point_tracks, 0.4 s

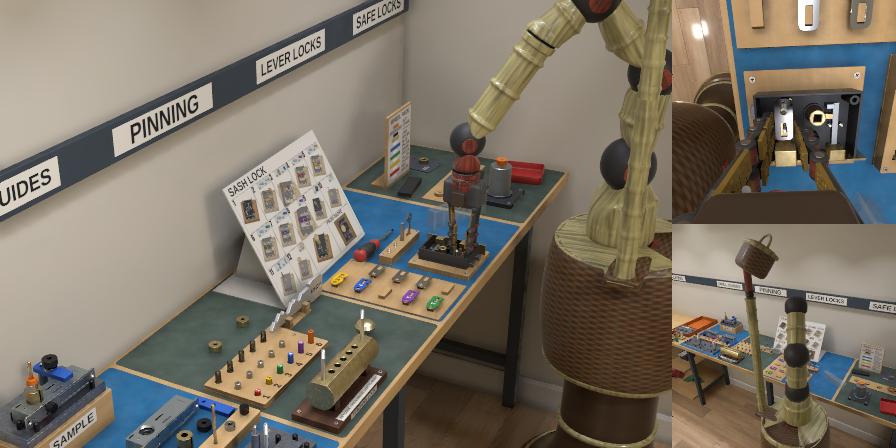R 302 58 2423, 0 90 43, -89 -20 42, 27. Base. Camera 1137, 0 -90 -43
0: (463.0, 201.8, 2.371)
1: (469.5, 249.3, 2.413)
2: (451.2, 245.2, 2.432)
base: (0.000, 0.000, 0.000)

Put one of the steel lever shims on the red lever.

0: (463.1, 195.5, 2.364)
1: (471.9, 243.7, 2.403)
2: (449.1, 238.7, 2.428)
